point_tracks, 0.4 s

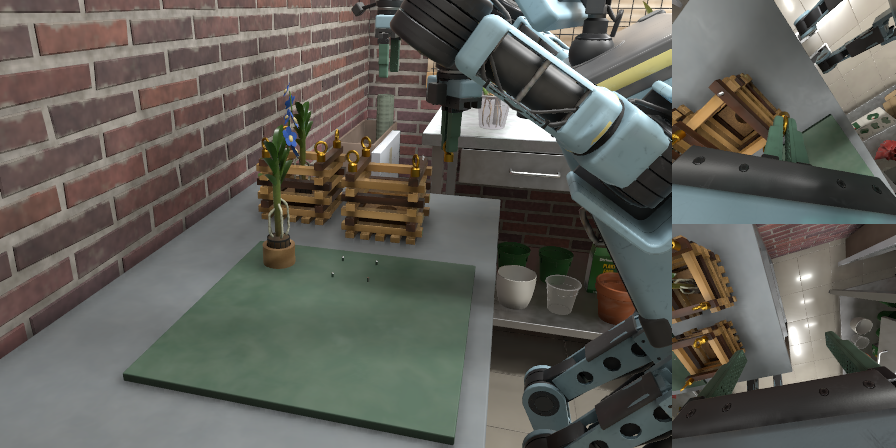R 125 -365 1332, 0 93 37, 29 -35 89, 110. L 212 -148 1051, 0 94 35, 38 33 -87, 5. Base. Camera 433, 0 -93 -36
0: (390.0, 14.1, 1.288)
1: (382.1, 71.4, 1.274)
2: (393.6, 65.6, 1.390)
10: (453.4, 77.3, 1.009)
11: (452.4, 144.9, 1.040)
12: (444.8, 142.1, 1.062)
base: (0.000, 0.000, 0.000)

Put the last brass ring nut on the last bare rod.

0: (390.0, 14.2, 1.288)
1: (382.1, 71.4, 1.274)
2: (393.6, 65.6, 1.390)
10: (435.7, 70.5, 1.108)
11: (436.1, 131.6, 1.147)
12: (426.7, 130.6, 1.156)
